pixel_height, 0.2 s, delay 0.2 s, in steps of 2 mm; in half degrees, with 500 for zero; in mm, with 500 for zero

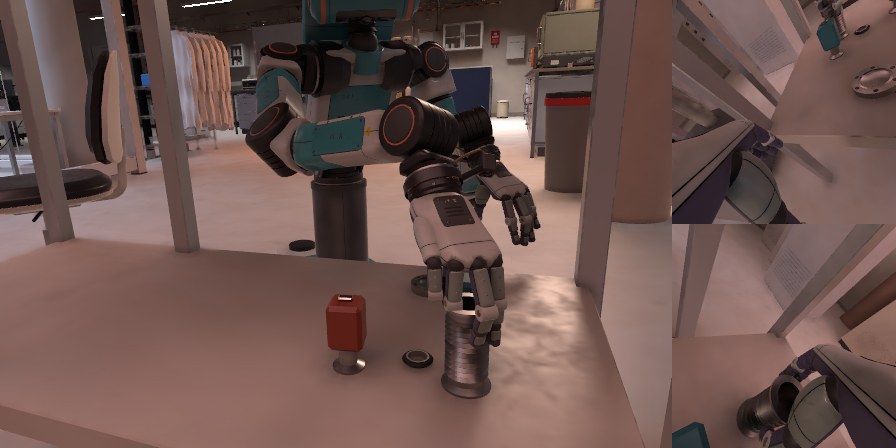R 132 245 464, 0 100 0, 21 0 -98, 57, tips 15 12 122, 23 85 123, 6 83 123, -9 31 78, -19 32 71. L 298 278 869, 0 100 0, -42 0 91, 93, tips 15 10 122, 21 -103 119, 4 -105 123, -13 -106 119, -28 -101 98. Camera 777, -1 27 96, 100 5 0

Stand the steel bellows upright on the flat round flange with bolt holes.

R469316266500500500492t500503500i500493500m500497500r500500499l501500500 L497231249500500500500
